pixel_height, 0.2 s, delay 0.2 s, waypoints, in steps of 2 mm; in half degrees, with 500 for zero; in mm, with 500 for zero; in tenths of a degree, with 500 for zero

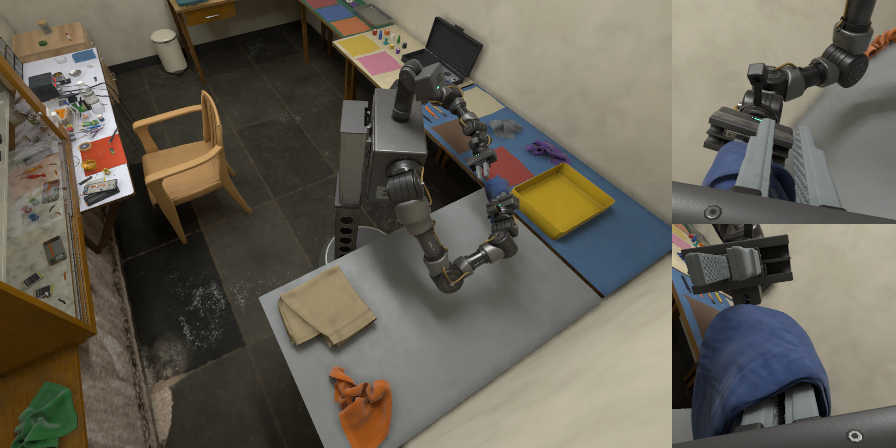R 686 1007 877, 18 -7 98, 55 -82 -16, 4. L 615 987 917, -19 0 -98, -63 77 12, 16. Base. Camera 2038, 1 83 56, 100 -1 0

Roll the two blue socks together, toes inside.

R500186516500500500499 L481175524500500500500 B500500501
